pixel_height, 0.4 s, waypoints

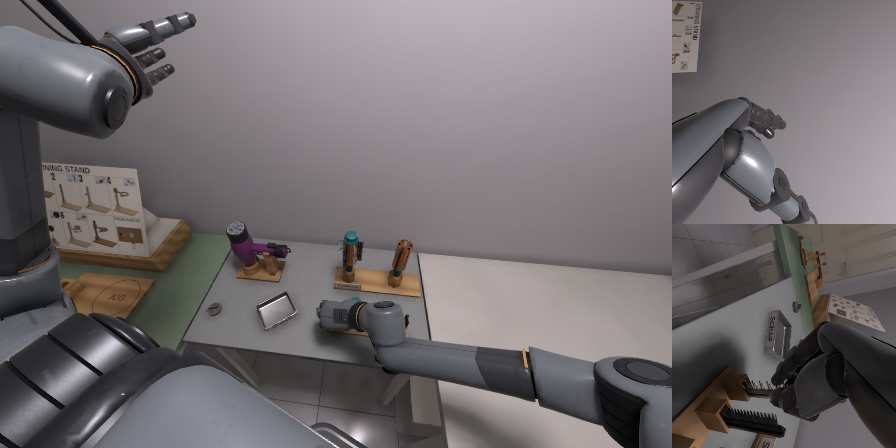R -9 664 309, -6 81 58, -100 -3 -5, 2, tips 17 36 123, 24 54 125, 6 55 124, -13 40 63. L -261 56 470, 42 -17 89, 83 -32 -46, 96, tips 17 13 122, 29 -106 123, 6 -107 125, -18 -107 121. Base. Camera 759, 0 70 71, 100 0 0

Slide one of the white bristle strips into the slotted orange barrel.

R332310107500500500498t501508498i500495498m500497499r500500496 L166034703 B500500500
